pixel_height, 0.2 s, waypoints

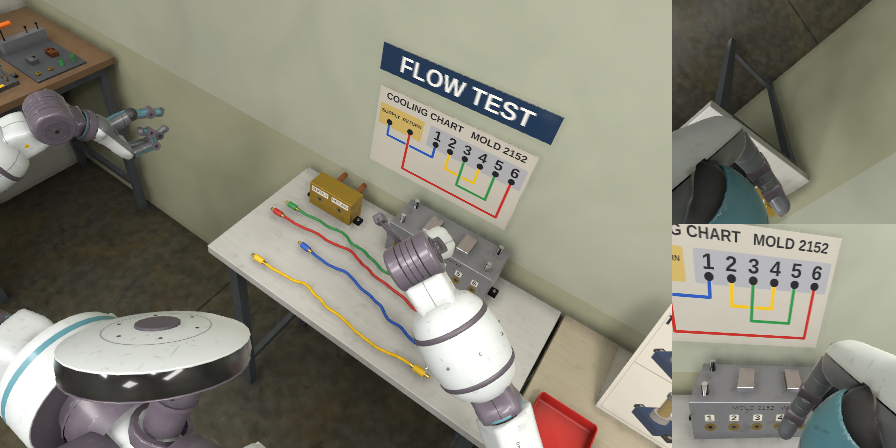R 230 850 687, -17 91 37, 85 -6 52, 11, tips 21 36 153, 23 80 155, 8 54 93. L -372 747 982, 72 0 70, -7 -99 8, 12, tips 22 -35 153, 23 -81 154, 9 -55 93. Base. Camera 1080, 5 74 67, 100 -7 0

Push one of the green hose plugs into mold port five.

R415258218492497491501t500500500i500501500m500500500 L162124319495502481501t500500500i500499500m499500500 B500500500
